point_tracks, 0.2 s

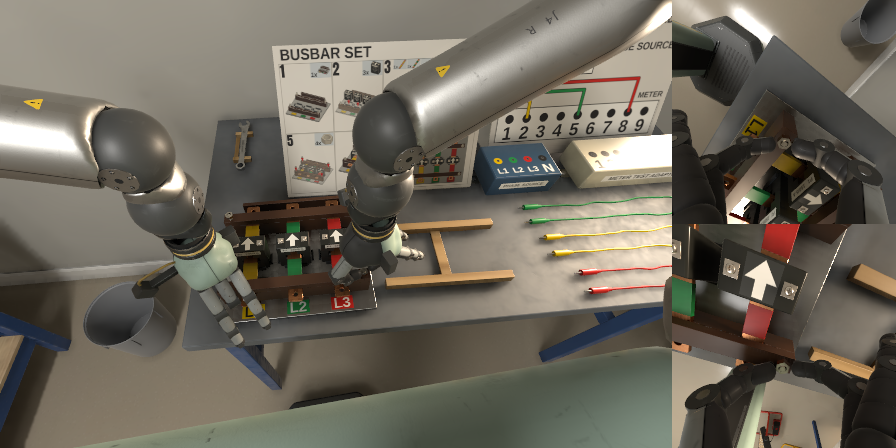R 49 85 578, -1 56 83, 87 -40 28, 15, tips 0 -17 129, 23 100 131, 0 15 131, -23 101 131. L -190 105 563, 0 56 83, -60 -66 44, 15, tips 0 17 128, 23 -101 131, 0 -16 130, -23 -102 130. Base. Head -9 56. Camera 591, 0 -56 -83
0: (369.7, 234.9, 0.478)
1: (354.7, 276.0, 0.573)
2: (371.8, 267.0, 0.582)
3: (0.000, -0.017, 0.129)
4: (0.023, 0.100, 0.131)
5: (0.000, 0.015, 0.131)
6: (-0.023, 0.101, 0.131)
10: (199.9, 250.3, 0.463)
11: (218.8, 277.4, 0.571)
12: (228.2, 292.9, 0.555)
13: (0.000, 0.017, 0.128)
14: (0.023, -0.101, 0.131)
15: (0.000, -0.016, 0.130)
16: (-0.023, -0.102, 0.130)
base: (0.000, 0.000, 0.000)
head: (-0.156, 0.976)

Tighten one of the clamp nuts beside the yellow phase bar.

0: (370.7, 234.8, 0.478)
1: (358.1, 278.8, 0.569)
2: (368.9, 263.6, 0.586)
3: (0.000, -0.018, 0.129)
4: (0.023, 0.102, 0.129)
6: (-0.023, 0.102, 0.130)
10: (200.4, 250.7, 0.464)
11: (215.8, 280.4, 0.568)
12: (231.8, 290.1, 0.559)
14: (0.023, -0.102, 0.129)
16: (-0.023, -0.102, 0.129)
head: (-0.154, 0.976)
